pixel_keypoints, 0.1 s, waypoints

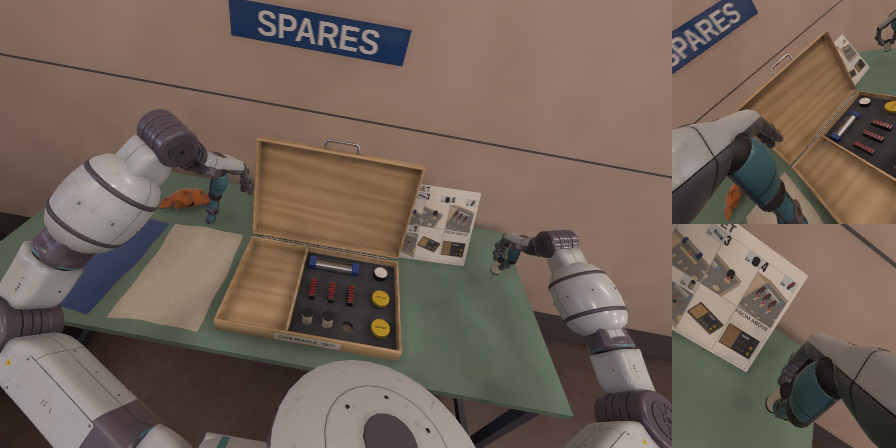R 604 137 1165, -13 72 68, 8 -67 74, 23, tips 22 37 153, 30 80 154, 6 82 154. L -273 -57 824, -13 73 68, -44 57 -70, 119, tips 21 14 152, 30 -130 154, 6 -130 154. Base. Camera 928, 13 -73 -67

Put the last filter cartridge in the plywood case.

R674523488658562493657554484t500509498i500495499m501496499 L389406501375488499411446500t500500500 B500501500
